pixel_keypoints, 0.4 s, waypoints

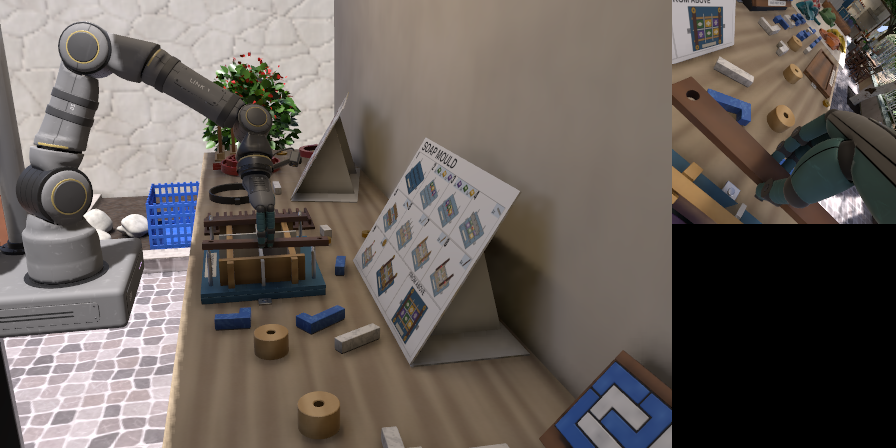R -124 28 1083, 1 95 32, 15 31 -94, 19, tips 13 21 106, 18 52 105, 4 52 105. Base. Camera 490, 0 -95 -32

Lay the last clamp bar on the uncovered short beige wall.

R422413531426504523425510536t500519495i499491497m500490495 B500500500
